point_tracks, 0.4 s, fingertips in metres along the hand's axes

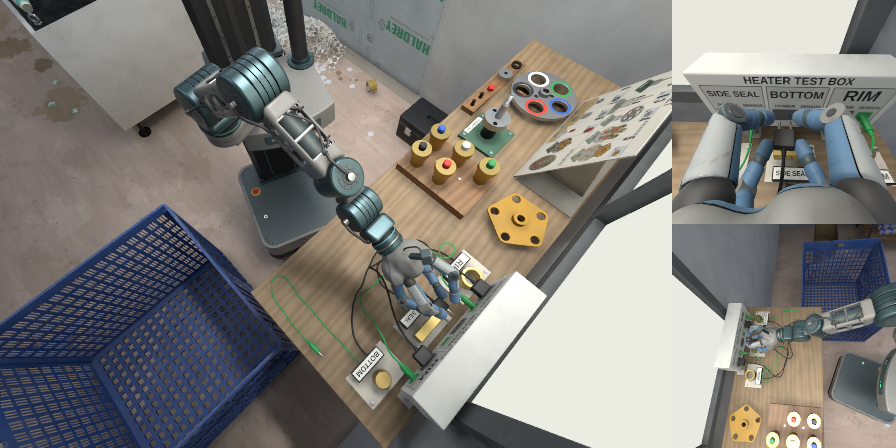R 217 163 647, 66 74 14, -70 52 49, 45, tips 0 -30 157, 29 0 158, 0 34 159, -33 0 159. Base. Camera 834, -2 -39 -92
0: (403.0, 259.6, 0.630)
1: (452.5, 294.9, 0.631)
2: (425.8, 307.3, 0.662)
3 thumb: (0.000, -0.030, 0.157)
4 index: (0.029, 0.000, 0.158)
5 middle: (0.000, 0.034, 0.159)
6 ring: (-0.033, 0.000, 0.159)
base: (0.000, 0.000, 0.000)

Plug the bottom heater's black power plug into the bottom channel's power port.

0: (404.3, 262.1, 0.634)
1: (450.2, 298.6, 0.639)
2: (430.0, 308.0, 0.663)
4 index: (0.030, 0.000, 0.157)
5 middle: (0.000, 0.016, 0.152)
6 ring: (-0.017, 0.000, 0.153)
base: (0.000, 0.000, -0.001)
